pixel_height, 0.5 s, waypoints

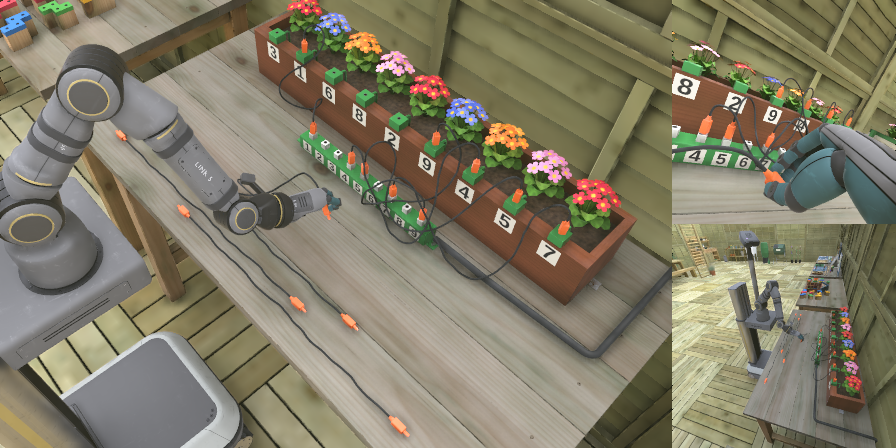R -22 936 764, 29 83 47, 92 -38 10, 8, tips 13 28 104, 17 49 106, 3 50 105. Base. Camera 1035, 0 79 61, 100 0 0

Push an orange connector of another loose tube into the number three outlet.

R309152119560547500492t502516495i499490496m500495498 B500500500
